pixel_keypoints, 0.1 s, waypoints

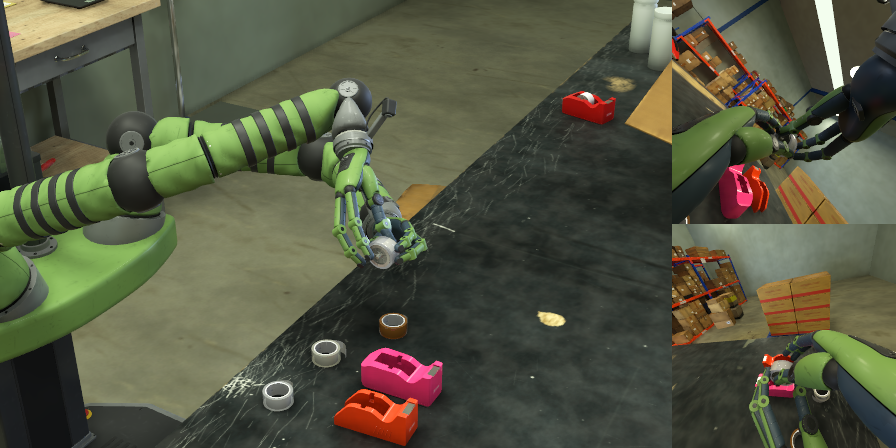R 89 19 1606, 55 83 -2, -61 39 -69, 46, tips 23 59 144, 26 119 143, 6 121 144. L 39 50 1614, -54 37 -75, -79 8 61, 38, tips 25 -63 141, 23 -118 141, 5 -114 143. Camera 986, -3 -88 -48

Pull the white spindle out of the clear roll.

R523433515571522508549538508t500500500i499502499m500499500 L560502500512547497534544503t502473488i500517504m501510501
